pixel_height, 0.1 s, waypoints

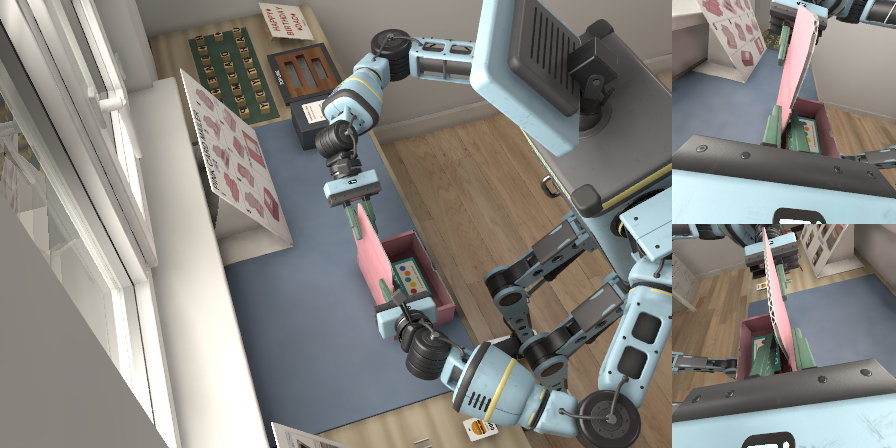R 16 1137 871, 28 51 -82, -95 1 -32, 24. L 57 1163 755, -30 29 91, 95 -1 32, 8. Base. Camera 1326, -3 79 62, 100 4 0

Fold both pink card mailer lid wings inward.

R361224188500500500501 L387283163500500500492 B500500500
